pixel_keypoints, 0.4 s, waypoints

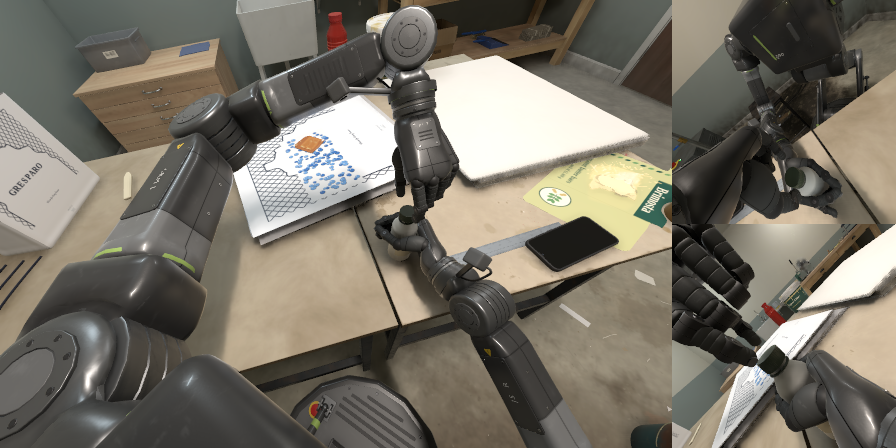R 90 7 506, -90 -18 40, 39 -75 53, 0, tips 16 42 120, 21 51 122, 5 36 116, -12 44 117, -28 84 110. L 124 -35 417, 10 61 79, -24 -75 61, 30, tips 15 -16 124, 15 -78 125, 6 -43 74, -10 -40 66, -21 -39 60. Camera 1239, -10 -61 -79

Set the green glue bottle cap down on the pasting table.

R604522503541509502544498502t502527487i498483491m500495496r501497499l500500500 L580393562564464543575490554t500499500i500500500m500500499r500500499l500500500
